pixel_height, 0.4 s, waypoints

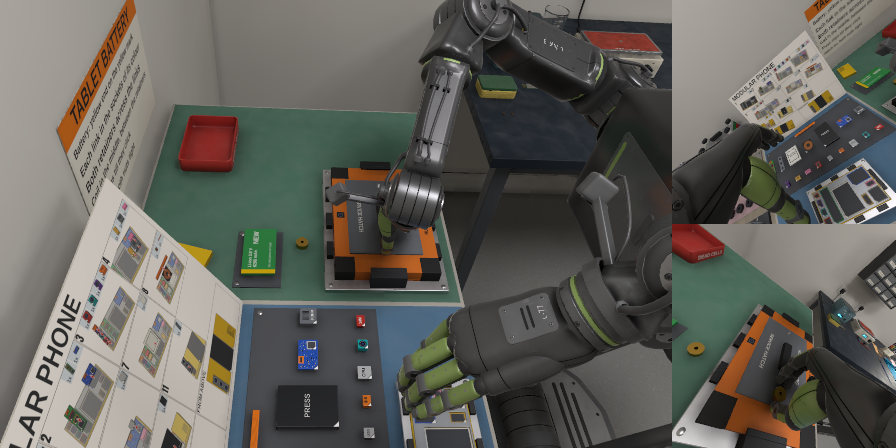R 131 666 600, 0 100 0, 13 0 99, 25, tips 15 27 125, 24 67 126, 6 67 125, -10 40 66, -22 39 59. L 159 463 245, 0 100 0, 100 0 3, 96, tips 15 12 123, 21 -106 124, 4 -106 125, -13 -107 122, -28 -104 102. Base. Camera 710, 5 73 69, 100 -7 0

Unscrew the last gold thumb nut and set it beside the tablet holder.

R387238043500500500490t500506500i500494500m500496501r500500500l500500500 L468375247500500500500 B500499500
